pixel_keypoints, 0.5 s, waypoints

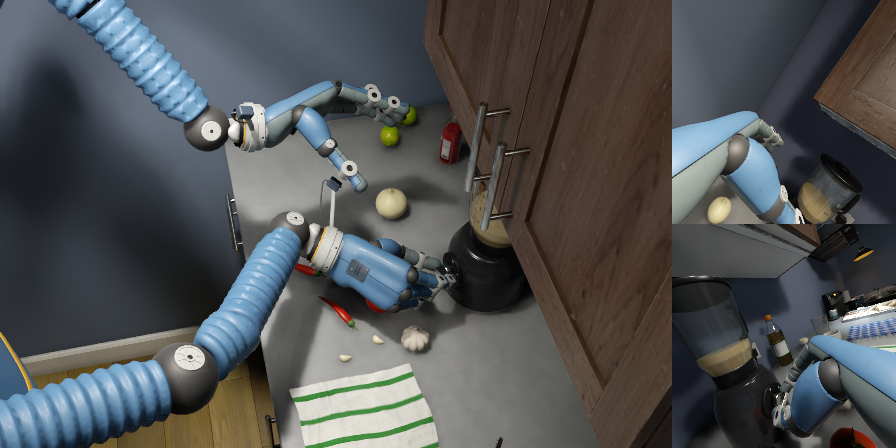R 205 98 1657, 78 9 61, 48 55 -69, 13, tips 27 47 197, 29 100 200, 11 72 102, -18 69 90. L 77 -147 1538, 85 52 7, -43 78 -45, 154, tips 27 18 196, 37 -167 198, 7 -168 200, -22 -168 194. Camera 2362, 0 -62 -78

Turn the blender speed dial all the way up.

R564582492599567496604580505t501514496i502484495m500499500r500500500 L485329500521433500559330500t500501500i500500500m500499500r500500500
